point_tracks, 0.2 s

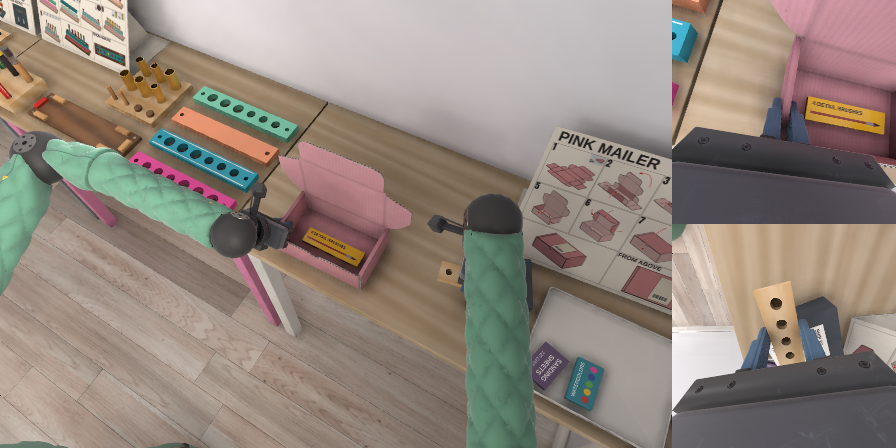R 259 103 891, 7 51 86, 33 -82 46, 40. L -119 0 1068, 36 -10 93, 87 40 -30, 9. Base. Camera 959, -7 -51 -86
0: (480.2, 246.9, 0.788)
1: (465.1, 289.4, 0.877)
2: (471.0, 262.5, 0.905)
10: (257.1, 228.8, 0.957)
11: (289.1, 225.5, 1.064)
12: (278.7, 220.5, 1.073)
base: (0.000, 0.000, 0.000)

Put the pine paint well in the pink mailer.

0: (443.4, 240.0, 0.801)
1: (430.6, 280.1, 0.893)
2: (439.5, 258.3, 0.915)
10: (257.3, 229.1, 0.958)
11: (288.7, 225.5, 1.066)
12: (279.2, 220.9, 1.074)
